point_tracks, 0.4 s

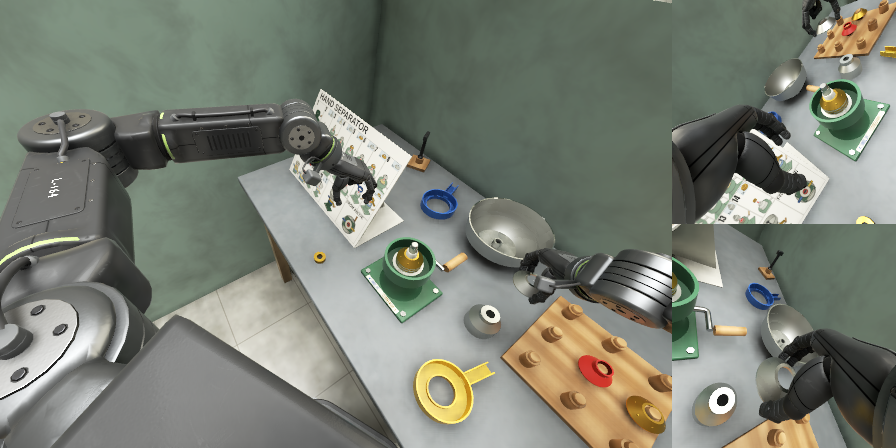R 370 111 512, 1 64 77, 27 -74 61, 55, tips 13 5 104, 20 72 105, 5 73 105, -8 35 50, -18 34 45. L 36 -54 583, 0 64 77, -98 17 -13, 46, tips 12 -10 105, 20 -68 105, 5 -69 105, -8 -34 55, -18 -33 50. Base. Head 28 50. Camera 1417, 0 -64 -77
0: (572.6, 245.5, 0.420)
1: (533.6, 299.8, 0.489)
2: (526.8, 265.3, 0.535)
3: (0.013, 0.005, 0.104)
4: (0.020, 0.072, 0.105)
5: (0.005, 0.073, 0.105)
6: (-0.008, 0.035, 0.050)
7: (-0.018, 0.034, 0.045)
10: (354.4, 151.4, 0.490)
11: (336.5, 200.5, 0.579)
12: (366.3, 195.8, 0.587)
13: (0.012, -0.010, 0.105)
14: (0.020, -0.068, 0.105)
15: (0.005, -0.069, 0.105)
16: (-0.008, -0.034, 0.055)
17: (-0.018, -0.033, 0.050)
base: (0.000, 0.000, 0.000)
head: (0.486, 0.880)

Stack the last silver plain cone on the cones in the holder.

0: (501.5, 216.2, 0.438)
1: (473.0, 269.0, 0.513)
2: (471.8, 244.1, 0.549)
3: (0.013, 0.013, 0.104)
4: (0.019, 0.068, 0.105)
5: (0.005, 0.070, 0.105)
7: (-0.017, 0.034, 0.045)
10: (354.3, 151.3, 0.491)
11: (336.4, 200.4, 0.579)
12: (366.2, 195.7, 0.588)
14: (0.020, -0.069, 0.105)
17: (-0.017, -0.033, 0.050)
